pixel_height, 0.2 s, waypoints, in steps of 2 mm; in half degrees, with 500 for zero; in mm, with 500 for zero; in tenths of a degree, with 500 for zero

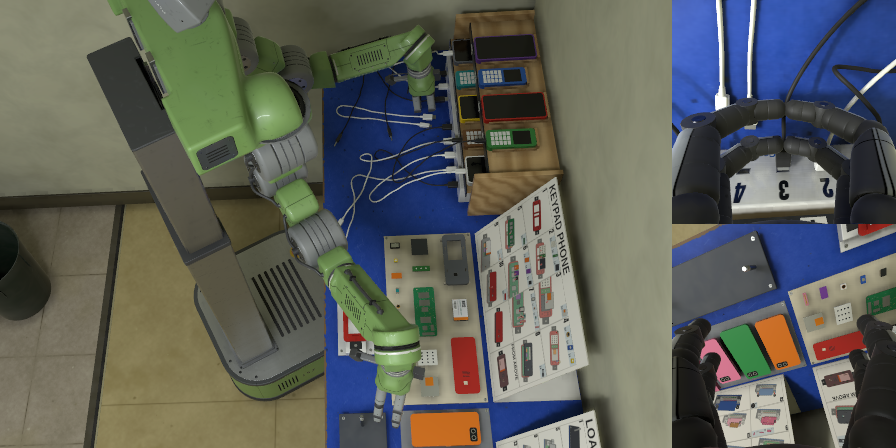R 24 1520 428, 0 100 0, 29 0 96, 126, tips 18 -74 147, 18 74 147, -18 74 147, -18 -74 147. L 134 1702 1253, 14 99 5, 1 -5 100, 0, tips 18 8 131, 18 -6 130, -18 -8 131, -18 8 131. Base. Camera 2527, -6 88 46, 100 6 0

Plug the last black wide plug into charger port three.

R396384503500500500500i500500500m500500500r500500500 L426101412500500500500t500496498i500506497m500507496r500493496 B500500500
